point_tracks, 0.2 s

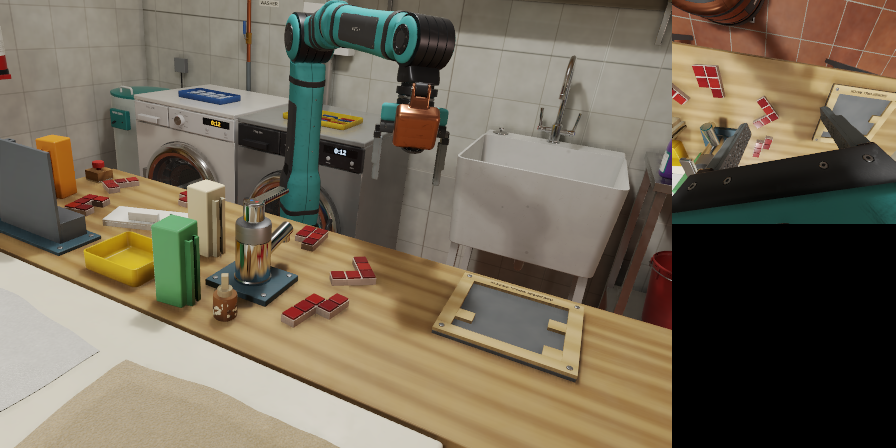R 124 -87 892, -9 96 28, 99 11 -6, 97. Camera 441, 8 -91 -40
0: (414.0, 105.2, 0.859)
1: (372.0, 170.7, 0.896)
2: (437.8, 177.8, 0.889)

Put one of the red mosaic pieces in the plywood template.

0: (391.6, 132.1, 0.856)
1: (352.0, 199.5, 0.875)
2: (418.4, 203.9, 0.881)
